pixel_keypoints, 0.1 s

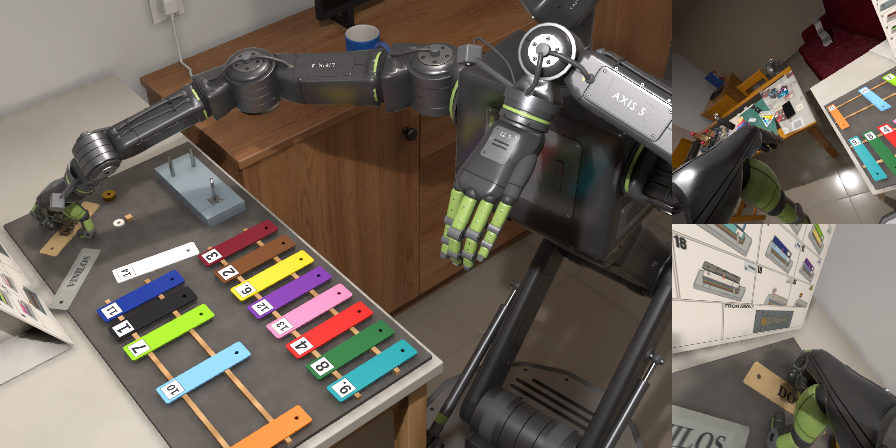R -492 19 1704, 5 75 66, -93 -21 31, 30, tips 16 16 107, 16 78 107, 6 43 74, -10 40 66, -22 39 60. L 176 3 1135, 6 75 65, 67 -52 53, 96, tips 15 12 123, 21 -106 124, 4 -106 125, -13 -107 122, -28 -104 102. Base. Camera 1945, -6 -75 -65

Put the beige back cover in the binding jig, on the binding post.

R216440501246520500221511501t500499501i500500500m500500500r500500499l500500500 L646384500669466500613539500
